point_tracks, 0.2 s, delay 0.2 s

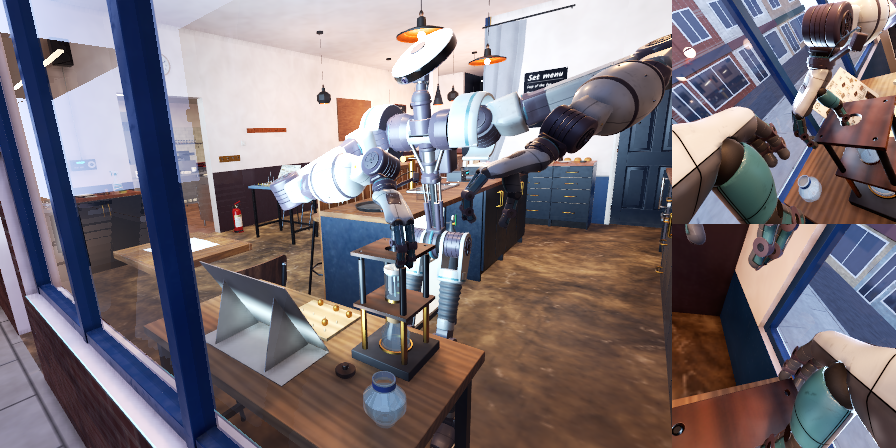R 164 80 911, 4 97 23, 8 23 -97, 75, tips 22 8 153, 34 105 155, 8 102 155. L 347 -17 812, -20 96 18, 97 16 19, 68, tips 21 -14 153, 34 -102 155, 9 -102 154. Base. Camera 1338, -6 -97 -22
0: (398.5, 208.2, 0.883)
1: (394.1, 248.5, 0.957)
2: (403.7, 260.1, 0.865)
3: (0.022, 0.008, 0.153)
4: (0.034, 0.105, 0.155)
5: (0.008, 0.102, 0.155)
10: (500.9, 163.7, 0.790)
11: (502.9, 218.8, 0.821)
12: (469.0, 212.5, 0.804)
13: (0.021, -0.014, 0.153)
14: (0.034, -0.102, 0.155)
15: (0.009, -0.102, 0.154)
base: (0.000, 0.000, 0.000)

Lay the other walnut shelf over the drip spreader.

0: (398.7, 213.2, 0.886)
1: (395.0, 253.8, 0.953)
2: (403.0, 264.0, 0.875)
3: (0.023, 0.023, 0.153)
4: (0.033, 0.097, 0.154)
5: (0.009, 0.095, 0.153)
10: (501.0, 163.7, 0.790)
11: (503.1, 218.8, 0.821)
12: (469.1, 212.4, 0.804)
